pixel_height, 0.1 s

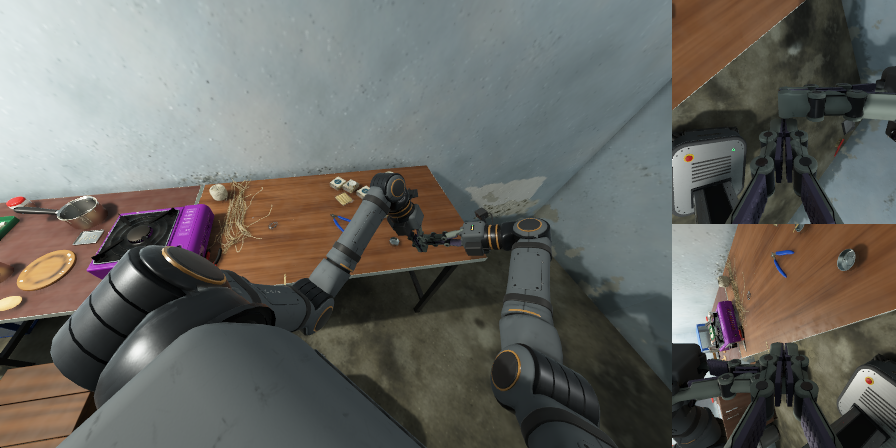R 276 540 389, -73 58 37, 54 82 -20, 1. L 247 541 367, 55 81 -19, 73 -58 -37, 0. Camera 760, 0 77 64, 100 0 0

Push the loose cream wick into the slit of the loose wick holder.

R429239220500500500499 L421245220500500500512
